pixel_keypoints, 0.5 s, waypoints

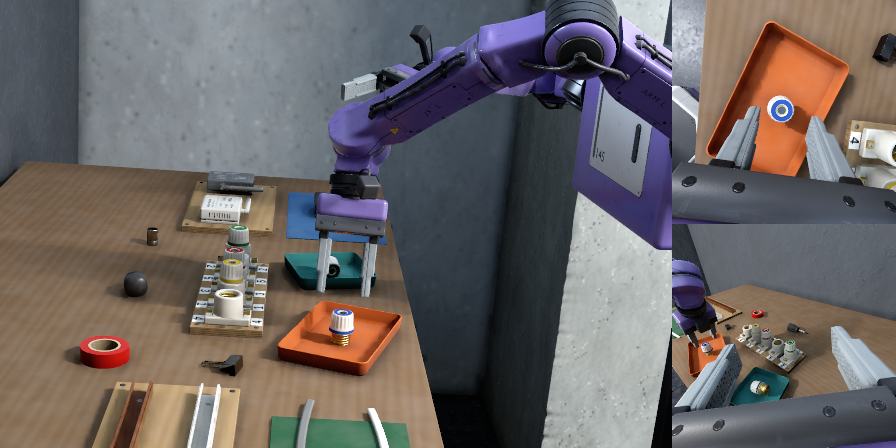R 56 -206 1869, -73 30 -61, -68 -38 63, 94. L 10 85 1537, -11 99 -6, -99 -11 -1, 49. Camera 1412, 7 -95 -29

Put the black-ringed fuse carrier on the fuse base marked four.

R581291500 L522438530478537567526546577
